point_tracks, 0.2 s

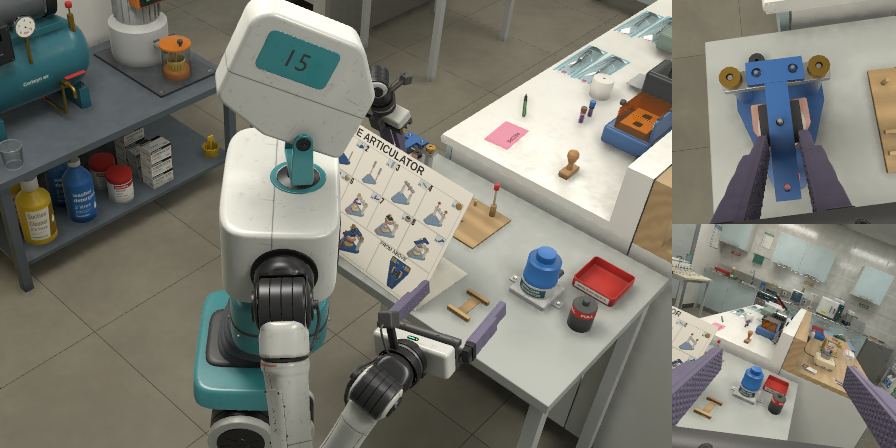R 204 125 1381, 57 -45 69, 82 21 -54, 128. L 157 -202 2213, 24 53 82, 73 45 -51, 32. Base. Camera 2218, 5 -77 -64
0: (423.2, 338.8, 1.299)
1: (420.3, 287.8, 1.421)
2: (501.3, 311.0, 1.341)
10: (386.1, 117.3, 2.116)
11: (402.4, 150.1, 2.200)
12: (387.2, 142.1, 2.227)
base: (0.000, 0.000, 0.000)

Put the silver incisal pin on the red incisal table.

0: (423.3, 338.9, 1.299)
1: (420.4, 287.9, 1.421)
2: (501.4, 311.1, 1.342)
10: (395.1, 110.9, 2.102)
11: (411.6, 144.6, 2.185)
12: (394.6, 138.9, 2.209)
